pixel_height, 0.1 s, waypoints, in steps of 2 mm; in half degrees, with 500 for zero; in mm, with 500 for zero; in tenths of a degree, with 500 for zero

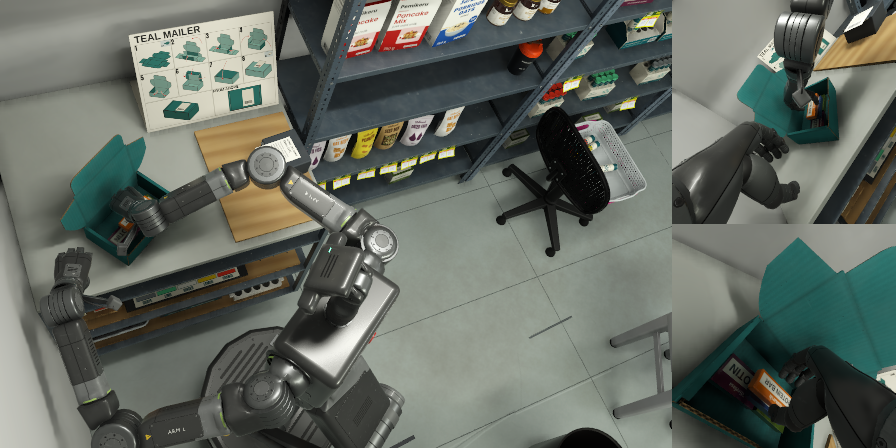R -183 1687 777, 16 95 26, -85 0 52, 40, tips 15 19 125, 21 74 125, 4 75 125, -12 75 122, -27 77 109. L -263 1593 561, -6 98 17, 1 17 -99, 43, tips 15 -18 124, 21 -76 125, 4 -76 125, -13 -76 122, -28 -78 109. Base. Camera 2620, 20 88 42, 98 -22 0

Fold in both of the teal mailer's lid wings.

R133200493493507509491t500505500i500497500m499498500r500494500l499494500 L080267517511484487489t500494500i500506500m500507500r500507500l500507500 B500500500
